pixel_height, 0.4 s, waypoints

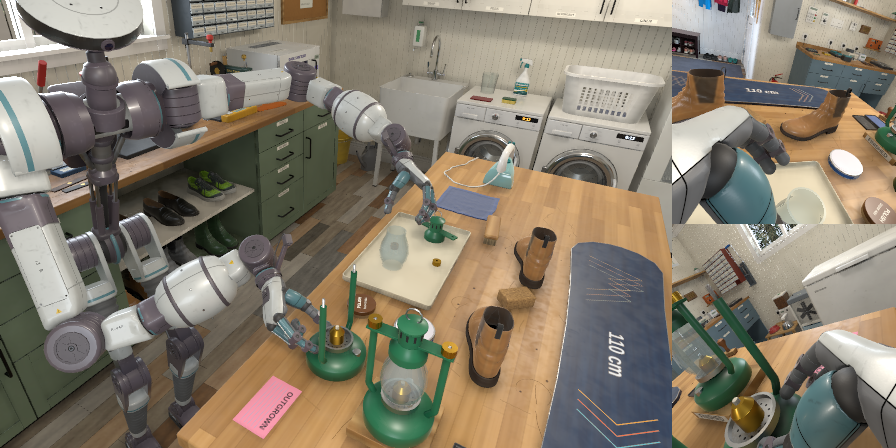R -14 719 733, 82 48 -30, -34 0 -94, 32, tips 28 22 153, 26 94 155, 9 54 91. L 223 610 1127, -35 71 -61, -87 0 50, 76, tips 22 -10 153, 33 -106 155, 9 -106 154. Base. Camera 772, 2 50 86, 100 -4 0

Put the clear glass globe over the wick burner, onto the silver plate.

R316341038503500503501t493499500i496500500m500500500 L398229122500500500496t500499500i500502500m500502500
